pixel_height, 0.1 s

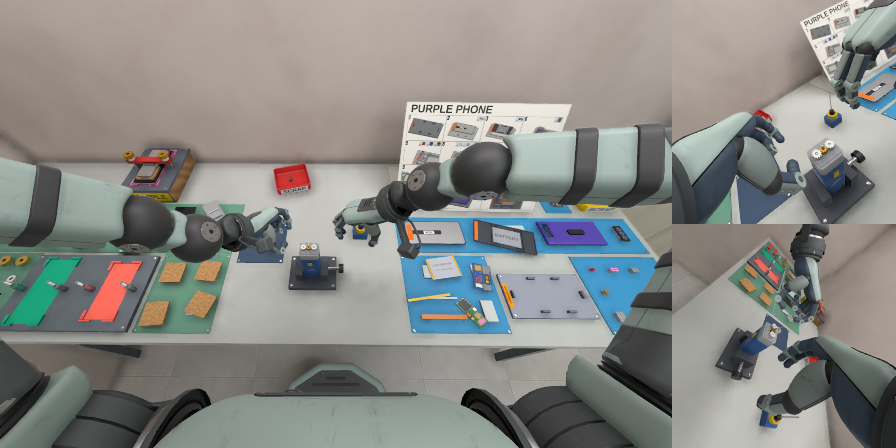R 42 445 275, 0 100 -1, -93 0 37, 52, tips 12 7 105, 20 71 106, 5 71 105, -8 34 55. L -101 458 284, 46 89 -1, -9 3 -100, 18, tips 14 -18 90, 14 -61 92, 6 -37 62, -8 -34 55. Base. Head 0 55. Camera 621, 0 82 57, 100 0 0

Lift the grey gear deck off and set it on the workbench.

R335236180501483500501t500500500i500499500m500500500r500500500 L282237160499498483501t500501501i500500500m500500500r500500500 E501500
